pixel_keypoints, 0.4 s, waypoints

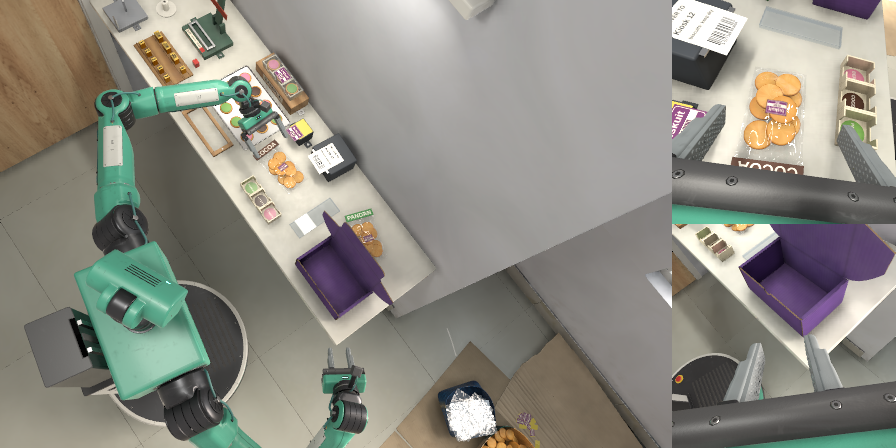R 9 359 1498, -12 -55 82, 99 2 15, 40. L -217 -264 1791, 41 76 51, -74 60 -30, 110. Base. Camera 1762, 15 -28 -95

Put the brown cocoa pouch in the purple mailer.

R508743500492691500513691500 L426361531428420531457388529 B500500500
